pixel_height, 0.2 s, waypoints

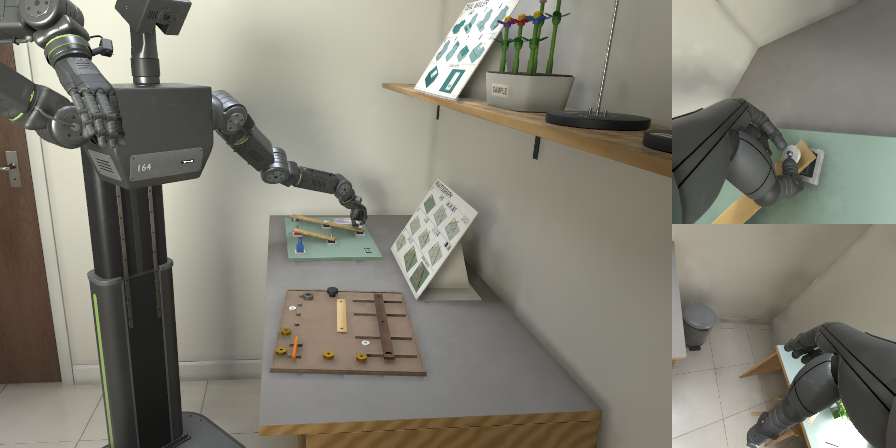R -357 127 817, 0 100 0, 75 0 -67, 81, tips 13 -10 103, 18 89 104, 3 90 105, -11 90 102, -24 88 86. L 107 612 1910, 5 100 -3, -61 1 -79, 6, tips 15 -25 91, 15 -51 92, 5 -37 56, -9 -34 51, -18 -34 46. Base. Camera 657, 1 30 95, 100 -3 0

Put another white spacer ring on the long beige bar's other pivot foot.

R101135530 L358228037500500500494t500497499i500502499m500500500r500500500l500500500 B500500500
